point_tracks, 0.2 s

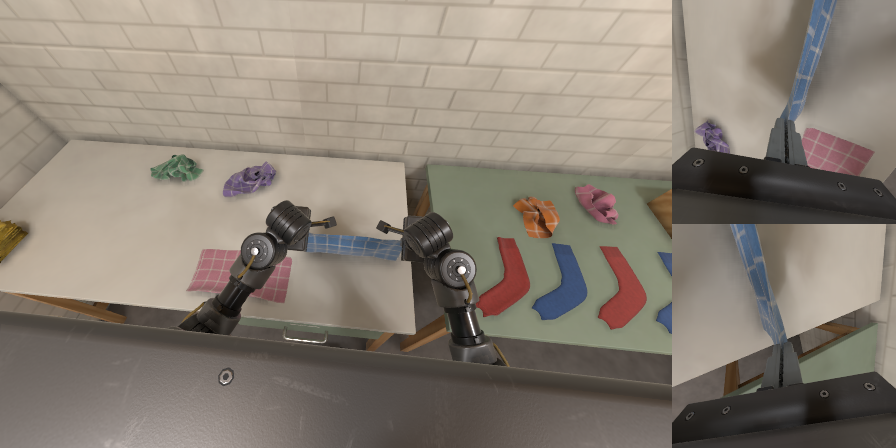R 198 52 721, 5 14 99, 10 -99 14, 2. L -92 26 739, 4 14 99, -9 99 -13, 2. Base. Head 6 57. Camera 1597, 0 -54 -84
0: (415.0, 237.5, 0.603)
1: (403.5, 244.9, 0.720)
2: (404.0, 237.3, 0.723)
10: (296.1, 226.9, 0.620)
11: (303.6, 235.6, 0.737)
12: (304.4, 228.2, 0.740)
base: (0.000, 0.000, 0.000)
head: (0.100, 0.999)

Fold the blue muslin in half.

0: (414.1, 247.5, 0.604)
1: (402.7, 251.6, 0.722)
2: (403.2, 244.7, 0.724)
10: (295.3, 236.1, 0.621)
11: (303.0, 241.9, 0.739)
12: (303.8, 235.2, 0.741)
head: (0.101, 0.999)
